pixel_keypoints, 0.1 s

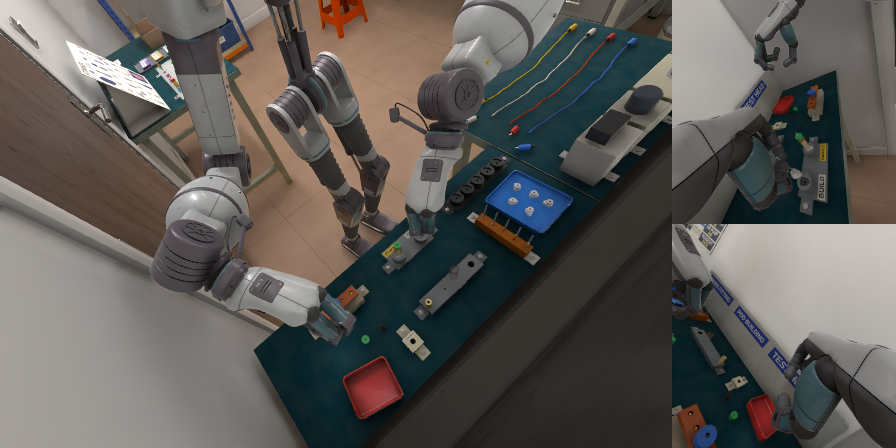R -10 174 505, 51 65 56, 74 0 -67, 14, tips 24 34 133, 26 82 135, 8 54 93. L 185 -1 644, 22 59 78, 34 -79 50, 0, tips 24 -48 133, 28 -68 135, 9 -54 84. Camera 1470, -24 -50 -83

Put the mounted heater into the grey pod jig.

R450598500485651503502659496t500499500i500501500m500500501 L586441515586492514584504515t500498499i501502499m500500500
